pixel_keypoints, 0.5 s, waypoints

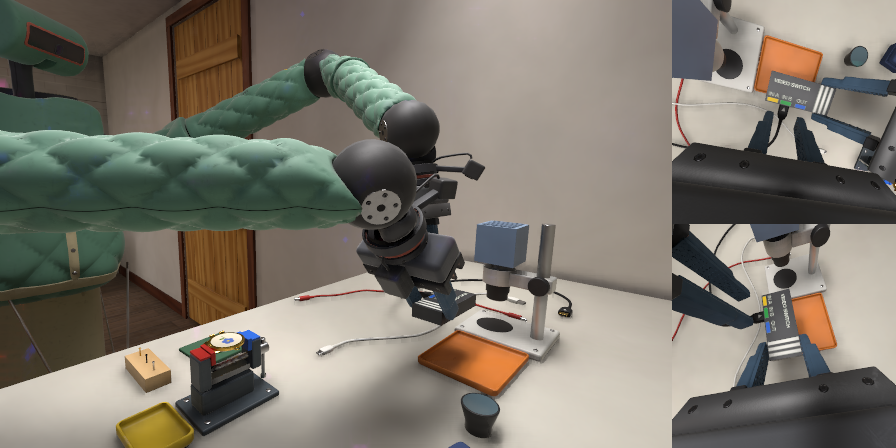R 126 104 477, 44 69 58, 72 12 -69, 43. L 137 65 541, 13 99 -1, -68 8 -73, 30. Camera 1090, 1 -99 -16

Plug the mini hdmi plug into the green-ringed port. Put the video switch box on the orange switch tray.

R599563486606639481645658494 L561371524
